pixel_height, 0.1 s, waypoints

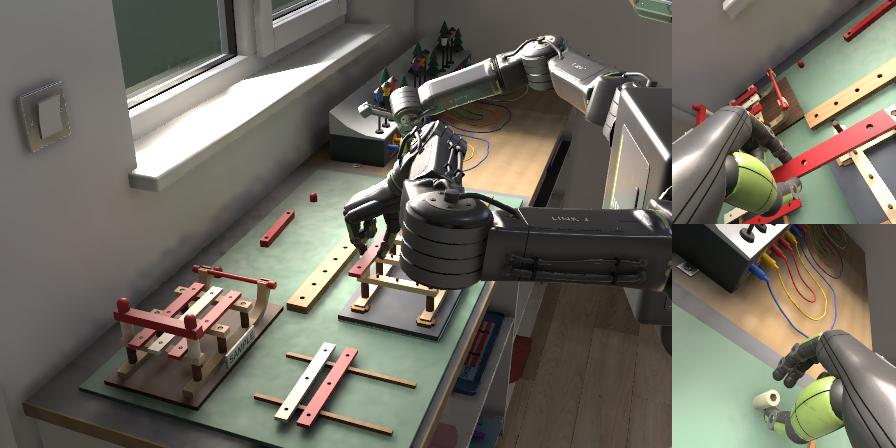R 164 702 1621, 0 100 0, 39 0 92, 28, tips 15 25 125, 23 69 126, 6 68 125, -10 40 66, -21 39 59. L 45 590 1053, 0 100 3, 93 1 -37, 7, tips 15 -31 124, 16 -61 125, 7 -45 63, -10 -43 56, -22 -42 51. Base. Camera 763, -1 46 89, 100 2 0

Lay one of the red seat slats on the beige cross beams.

R412171061500500500501t500500500m500500500r500500500l501500499 L410234164496504500493t501489497i501510497m500500500r500500500l501501501 B500500500
